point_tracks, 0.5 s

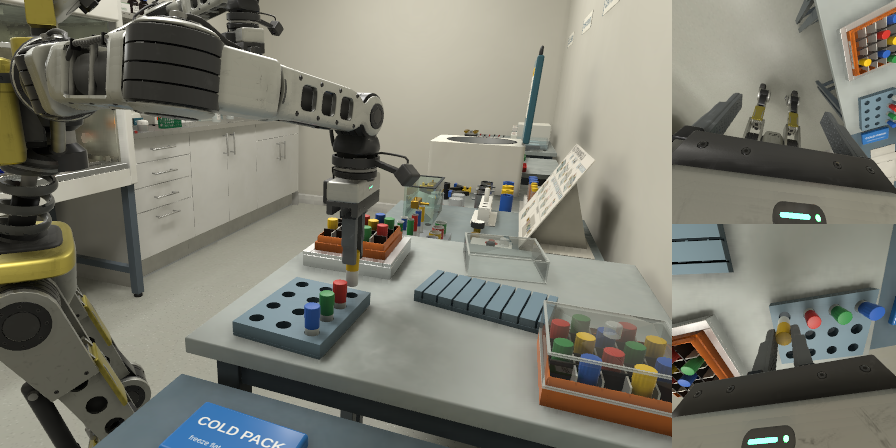R 26 45 722, -2 96 28, -35 26 -90, 20. L -196 -292 1019, -3 96 28, 51 25 -82, 110. Base. Camera 337, 3 -96 -28
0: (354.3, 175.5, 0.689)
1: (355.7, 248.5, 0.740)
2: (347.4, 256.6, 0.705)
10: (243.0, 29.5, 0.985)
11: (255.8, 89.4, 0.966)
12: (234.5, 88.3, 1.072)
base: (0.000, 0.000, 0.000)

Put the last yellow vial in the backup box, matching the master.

0: (356.7, 130.6, 0.773)
1: (357.2, 199.4, 0.822)
2: (351.0, 203.5, 0.792)
10: (243.0, 29.5, 0.985)
11: (255.9, 89.4, 0.966)
12: (234.5, 88.3, 1.072)
